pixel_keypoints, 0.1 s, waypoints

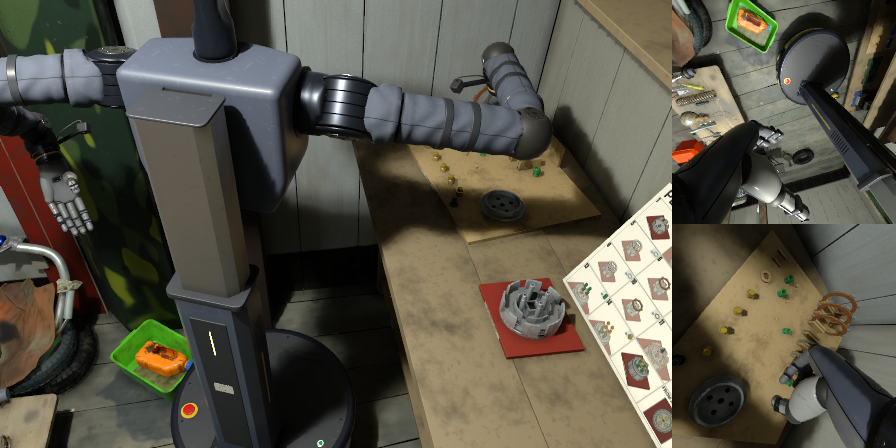R 414 -208 1452, 35 91 21, 0 -23 97, 9, tips 15 30 124, 15 63 125, 7 44 74, -10 40 66, -21 39 59. L -575 -33 1332, 59 61 -52, 9 -70 -71, 96, tips 15 12 123, 21 -106 124, 4 -106 125, -13 -107 122, -28 -104 102. Base. Camera 1798, -1 -73 -69

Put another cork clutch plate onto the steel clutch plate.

R649284513662352525659348524t500500500i499500500m500500499r500500500l500500500 L228432500241449500253503501 B500500500
